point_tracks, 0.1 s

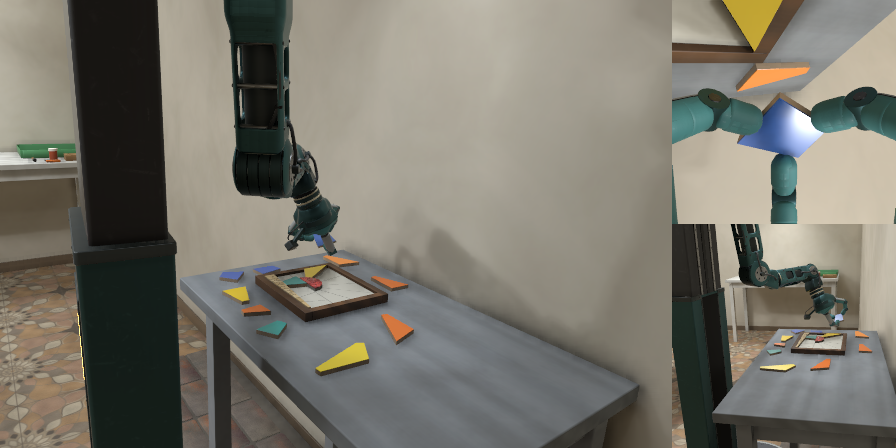R -32 38 1203, 14 50 85, -45 -74 50, 37, tips 0 -24 136, 24 14 136, -24 14 137. Base. Camera 1230, 4 -97 -25
0: (313.4, 212.8, 1.101)
1: (327.0, 247.3, 1.189)
2: (316.9, 229.8, 1.217)
3: (0.000, -0.024, 0.136)
4: (0.024, 0.014, 0.136)
5: (-0.024, 0.014, 0.137)
base: (0.000, 0.000, 0.000)

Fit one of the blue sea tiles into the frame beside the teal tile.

0: (300.4, 210.8, 1.100)
1: (312.6, 247.1, 1.184)
2: (310.6, 233.1, 1.208)
3: (0.000, -0.023, 0.135)
4: (0.020, 0.011, 0.134)
5: (-0.019, 0.011, 0.134)
